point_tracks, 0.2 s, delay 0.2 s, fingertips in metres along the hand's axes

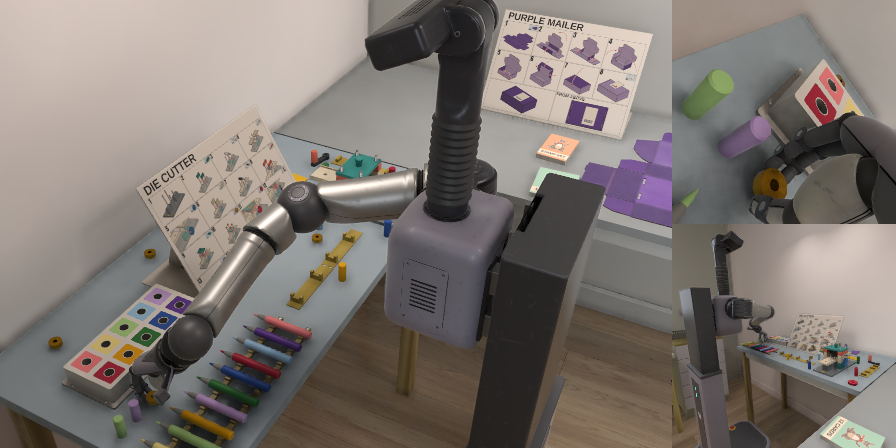R -321 303 1257, 0 81 59, -89 -26 37, 18, tips 13 24 104, 20 55 105, 5 55 105, -8 35 48. Base. Camera 1007, 0 -81 -59
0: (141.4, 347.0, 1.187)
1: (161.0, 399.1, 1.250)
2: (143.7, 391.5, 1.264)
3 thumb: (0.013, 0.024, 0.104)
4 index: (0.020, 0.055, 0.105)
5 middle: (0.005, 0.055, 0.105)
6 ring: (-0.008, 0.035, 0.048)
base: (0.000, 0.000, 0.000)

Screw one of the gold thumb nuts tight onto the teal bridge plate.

0: (171.9, 301.8, 1.217)
1: (186.5, 353.1, 1.284)
2: (175.5, 349.7, 1.291)
3 thumb: (0.013, 0.036, 0.101)
4 index: (0.019, 0.048, 0.103)
5 middle: (0.005, 0.049, 0.103)
6 ring: (-0.009, 0.036, 0.047)
